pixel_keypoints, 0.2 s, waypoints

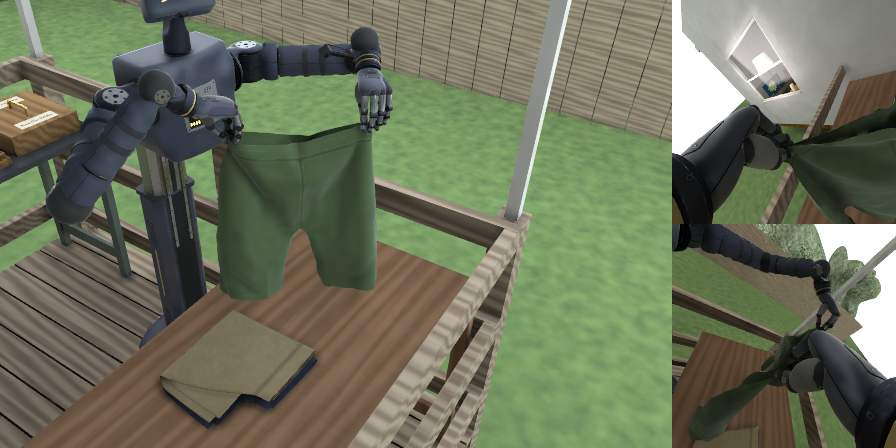R -244 -196 1400, 19 69 70, 77 -54 33, 0, tips 16 42 124, 21 51 126, 5 48 126, -12 47 122, -28 49 109. L 69 -230 1454, -3 97 23, -18 -23 96, 0, tips 15 -39 125, 21 -51 126, 5 -48 126, -12 -47 122, -28 -49 109. Base. Camera 1224, 2 -81 -59

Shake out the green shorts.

R373303499387373499394366499t505541475i497473486m501486492r500500500l500500500 L529275497526354497528355497t506456473i497526486m501514492r500500500l500500500 B500500500
